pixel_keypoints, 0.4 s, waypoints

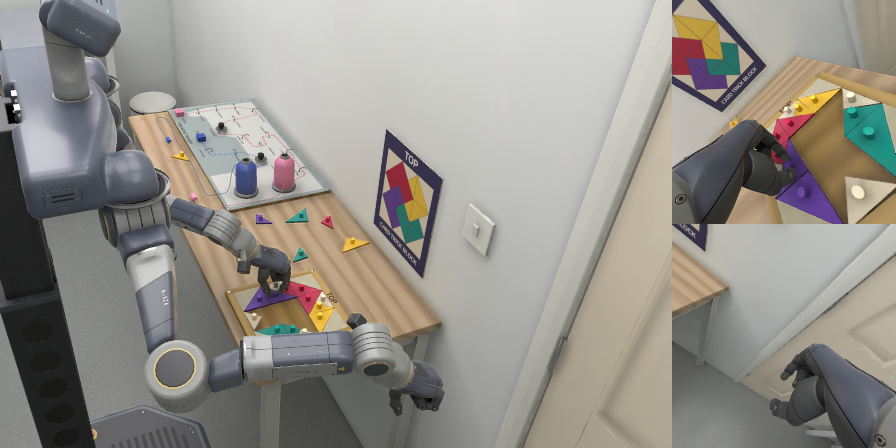R 137 336 1186, -8 81 58, 89 -20 40, 18, tips 15 24 125, 15 70 126, 7 43 74, -10 40 66, -22 39 60. L -149 165 1578, -4 79 61, -96 15 -25, 2, tips 16 -34 124, 16 -58 126, 7 -44 66, -10 -42 59, -22 -41 53. Base. Camera 1094, 8 -81 -58

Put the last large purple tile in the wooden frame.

R582702500564772501580764499t500500500i500500500m500500500r500500500l501500499 L438543500433600499445596501t500509500i499489500m500500502r500500502l500500501 B500500500
